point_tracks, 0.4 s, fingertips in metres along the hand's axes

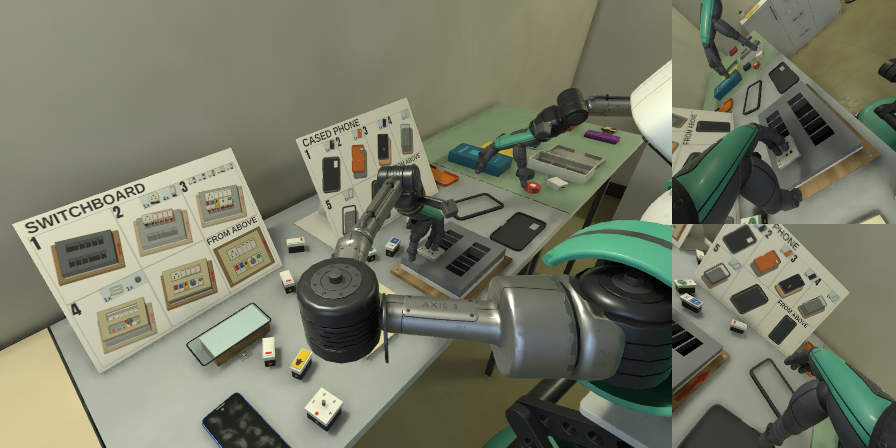R 420 -122 1001, 2 82 57, -74 -37 55, 96, tips 15 -12 123, 21 106 124, 4 106 125, -13 107 122, -28 104 102. L 192 57 872, -4 86 51, -72 33 -61, 56, tips 15 -11 124, 24 -82 126, 7 -82 125, -10 -40 65, -22 -40 59. Camera 633, -2 -82 -58
0: (511.4, 129.9, 0.933)
1: (523.1, 182.2, 0.969)
2: (478.5, 168.3, 1.034)
3 thumb: (0.015, -0.012, 0.123)
4 index: (0.021, 0.106, 0.124)
5 middle: (0.004, 0.106, 0.125)
6 ring: (-0.013, 0.107, 0.122)
7 little: (-0.028, 0.104, 0.102)
10: (430.6, 200.7, 0.811)
11: (411.3, 255.4, 0.849)
12: (431.5, 242.7, 0.896)
13 thumb: (0.015, -0.011, 0.124)
14 index: (0.024, -0.082, 0.126)
15 middle: (0.007, -0.082, 0.125)
16 ring: (-0.010, -0.040, 0.065)
17 little: (-0.022, -0.040, 0.059)

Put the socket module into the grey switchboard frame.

0: (511.5, 129.9, 0.932)
1: (523.2, 182.1, 0.969)
2: (478.6, 168.2, 1.033)
10: (429.9, 206.8, 0.820)
11: (410.8, 260.7, 0.857)
12: (430.8, 247.8, 0.904)
